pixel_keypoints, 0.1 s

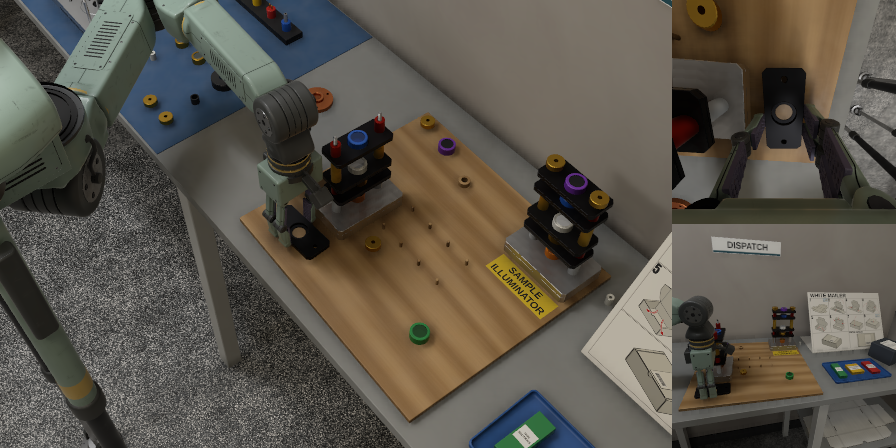R -66 -4 1354, 1 60 80, -76 52 -39, 47. Base. Camera 1909, -1 -60 -80

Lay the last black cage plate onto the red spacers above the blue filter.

R453402481471464481442492483 B500500500
